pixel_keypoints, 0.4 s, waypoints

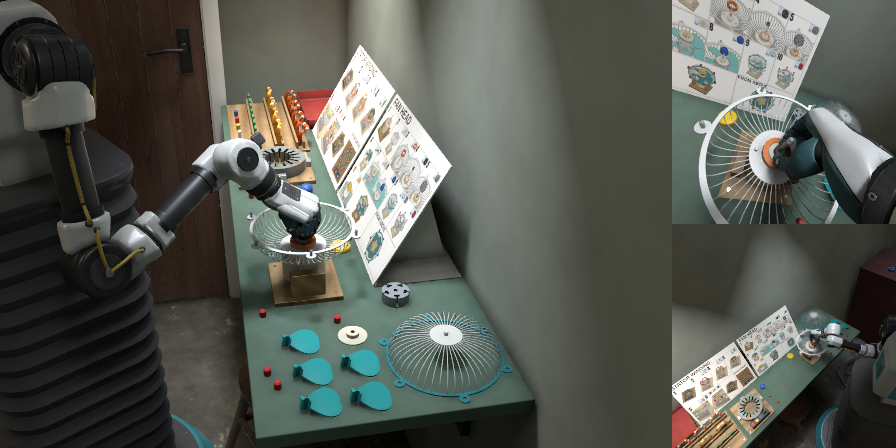R -68 18 1419, 2 73 68, 100 2 -5, 4, tips 16 34 124, 16 61 125, 7 45 63, -10 43 56, -22 41 51. Base. Camera 848, -1 -87 -50

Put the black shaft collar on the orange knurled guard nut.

R462436497458506497472506496t500495500i500505500m500500500r500499500l500500500 B500500500
